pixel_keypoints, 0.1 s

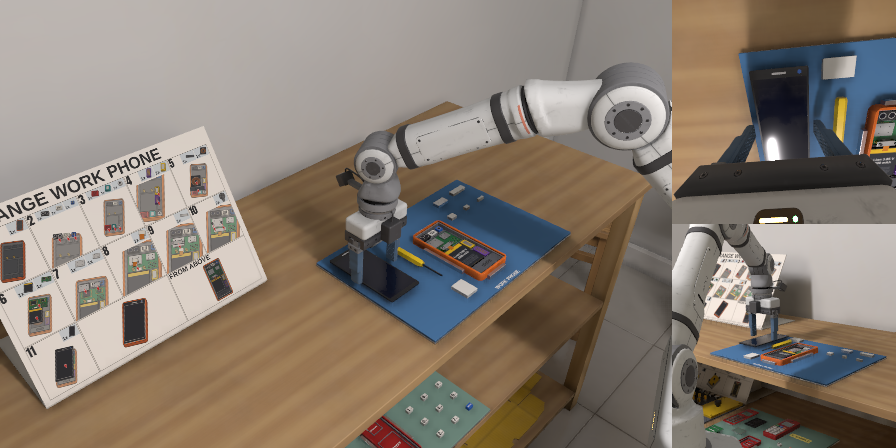R 71 74 1179, 0 82 58, 72 -40 57, 83. Camera 775, 0 -82 -58

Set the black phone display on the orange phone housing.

R540481503
